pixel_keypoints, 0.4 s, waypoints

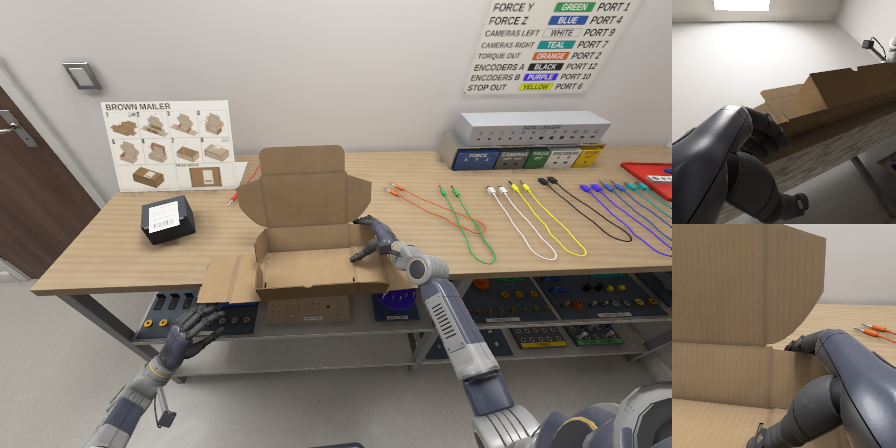R 58 47 754, -67 26 70, 9 -90 43, 96, tips 20 -9 124, 21 107 124, 4 106 125, -12 107 122, -28 103 103. L -299 252 678, 65 -32 69, -17 82 54, 56, tips 15 -11 125, 21 -82 125, 4 -82 125, -12 -83 122, -27 -84 109. Base. Head -5 44. Camera 1470, 0 -72 -70

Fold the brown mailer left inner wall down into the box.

R551512507517555508519499506t488493496i500499500m500500500r500499500l499502498 L332666507383642510382609509t500500500i500500500m500500500r500500500 B500500500
